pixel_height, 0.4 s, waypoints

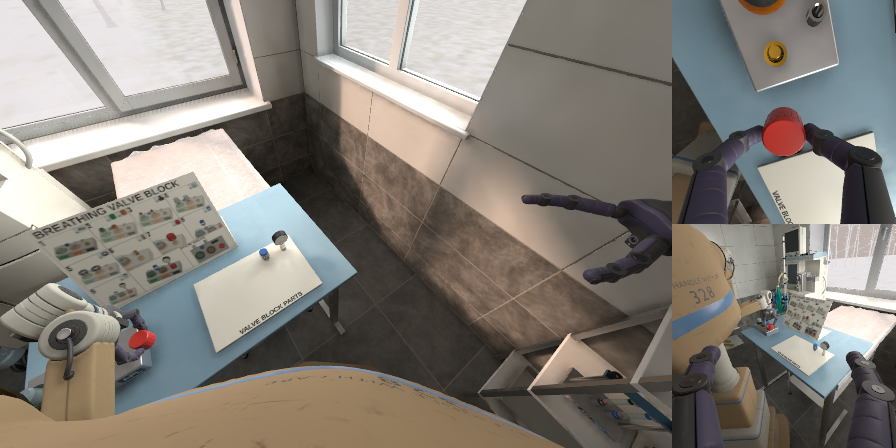R 322 259 192, -98 19 6, 8 12 99, 126, tips 0 -74 146, 0 74 147. L -485 611 121, -5 100 1, -32 -3 95, 35, tips 0 26 146, 0 -26 146. Base. Camera 728, 0 78 62, 100 0 0

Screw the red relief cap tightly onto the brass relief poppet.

R559230470500500500500 L106350118500422495485t500482494i500527490 B500500500
